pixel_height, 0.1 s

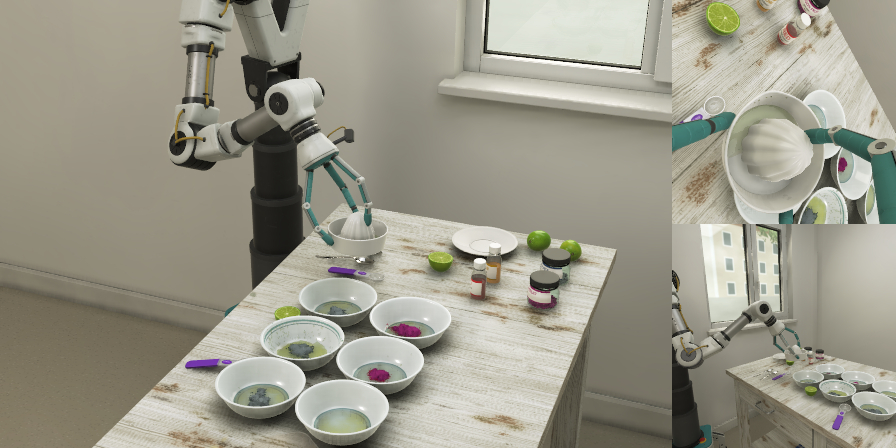R 35 902 1884, 48 79 -39, -16 -36 -92, 90, tips 0 -62 198, 22 15 200, -56 35 199. Camera 1064, 0 43 90, 100 1 0

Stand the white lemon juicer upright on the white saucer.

R377211169502488498485t500542494i453471476m555468490
